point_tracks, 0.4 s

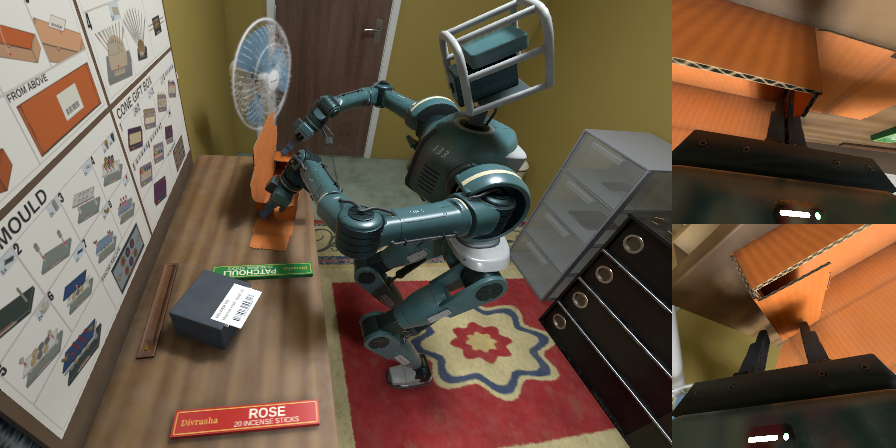R -175 -257 1158, -72 65 25, -1 35 -94, 43. L -207 -34 956, -64 58 51, -3 64 -77, 2. Base. Camera 634, 11 -76 -64
0: (309.2, 125.0, 1.128)
1: (286.5, 148.4, 1.187)
2: (283.8, 151.0, 1.128)
10: (286.7, 184.7, 0.895)
11: (262.6, 213.5, 0.948)
12: (264.2, 208.8, 0.965)
base: (0.000, 0.000, 0.000)

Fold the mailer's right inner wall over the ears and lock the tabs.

0: (308.4, 138.3, 1.125)
1: (284.5, 155.2, 1.194)
2: (281.8, 161.8, 1.148)
10: (286.7, 185.1, 0.898)
11: (262.9, 213.4, 0.952)
12: (264.3, 209.3, 0.968)
